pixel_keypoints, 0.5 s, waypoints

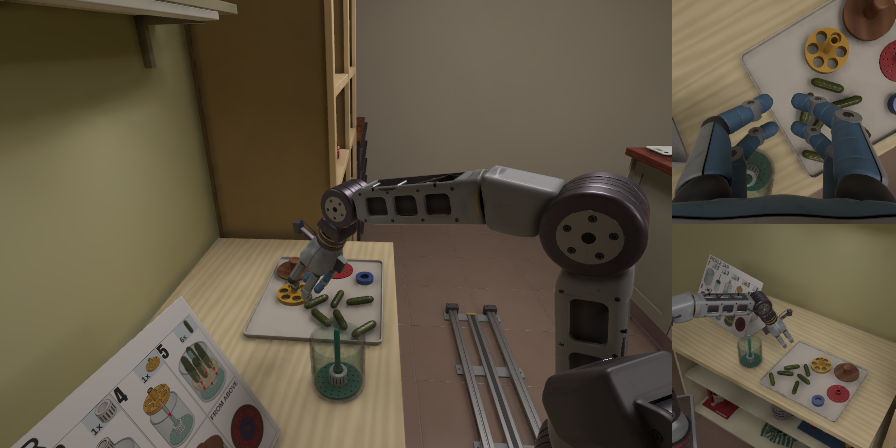R -63 140 869, -34 71 62, 58 -36 73, 19, tips 18 -19 145, 18 16 145, -18 16 145, -18 -15 145. Base. Camera 626, -3 -91 -42

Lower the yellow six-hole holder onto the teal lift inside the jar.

R469521631450574625464563625t500497501i500506502m500507502r500494502
